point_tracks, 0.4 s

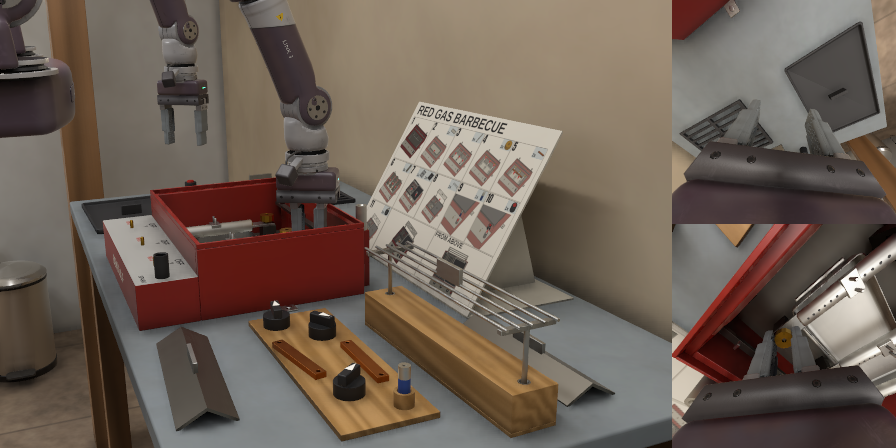R -42 32 1256, 2 96 26, -99 -2 15, 24. L -319 -181 1638, 1 97 26, -96 -7 28, 64. Base. Camera 439, -2 -96 -27
0: (306.9, 170.1, 1.224)
1: (322.1, 242.9, 1.253)
2: (295.7, 242.2, 1.259)
10: (181.0, 80.4, 1.607)
11: (166.8, 137.0, 1.650)
12: (202.6, 138.3, 1.626)
base: (0.000, 0.000, 0.000)

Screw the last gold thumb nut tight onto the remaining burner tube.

0: (307.8, 169.8, 1.225)
1: (315.5, 245.3, 1.240)
2: (304.2, 239.1, 1.275)
10: (181.2, 80.4, 1.607)
11: (167.0, 137.0, 1.650)
12: (202.7, 138.4, 1.627)
